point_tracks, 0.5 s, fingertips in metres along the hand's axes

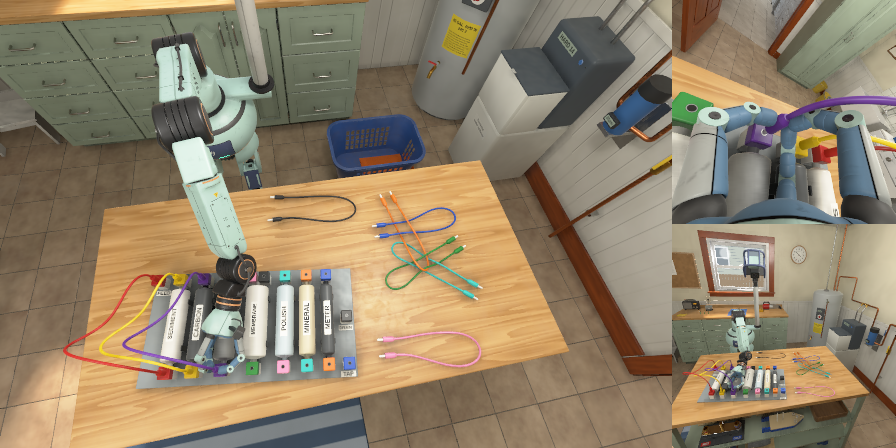R -291 352 751, -17 97 -15, -97 -20 -16, 9, tips 0 -17 133, 8 8 130, -5 9 129. Base. Camera 937, 4 -44 -90
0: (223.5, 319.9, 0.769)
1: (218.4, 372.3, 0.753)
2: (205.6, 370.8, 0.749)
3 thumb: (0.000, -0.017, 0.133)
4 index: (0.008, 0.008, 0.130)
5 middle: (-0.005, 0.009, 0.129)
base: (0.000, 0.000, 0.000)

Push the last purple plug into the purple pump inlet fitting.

0: (224.5, 320.8, 0.777)
1: (217.4, 372.4, 0.760)
2: (208.8, 371.4, 0.757)
3 thumb: (0.000, -0.002, 0.123)
4 index: (-0.002, -0.002, 0.121)
5 middle: (0.004, -0.003, 0.119)
